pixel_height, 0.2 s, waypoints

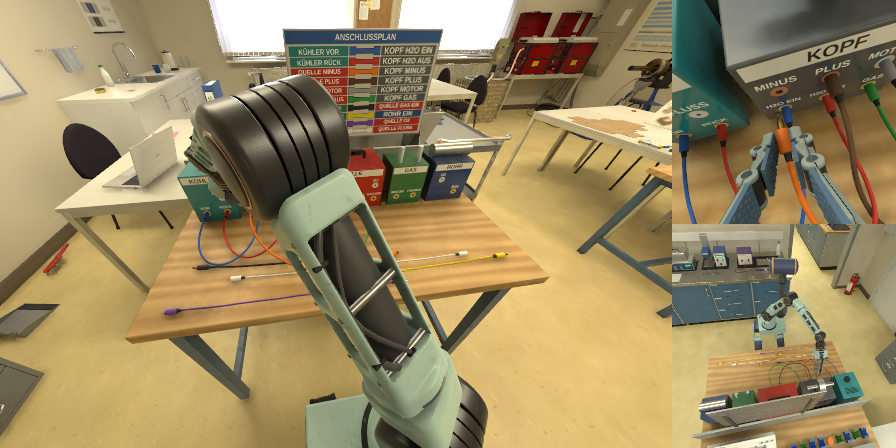R -279 427 588, -8 83 55, 99 0 14, 16. Base. Head -9 41. Camera 547, 0 66 75, 100 0 0

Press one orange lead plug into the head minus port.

R248200121501499500484 B500500500 E501500
